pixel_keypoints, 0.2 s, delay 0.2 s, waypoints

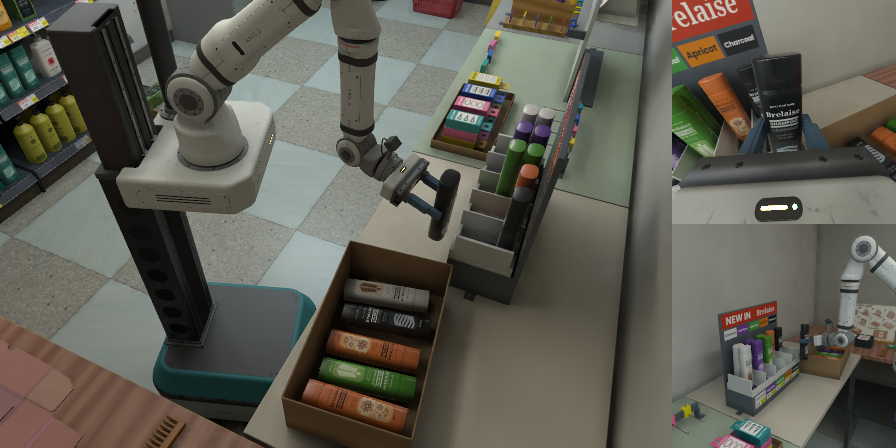R 221 -40 1054, 79 57 -22, -60 66 -45, 49. Base. Camera 937, -1 -71 -71

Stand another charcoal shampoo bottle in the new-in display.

R563416512618442513607468507 B501500500
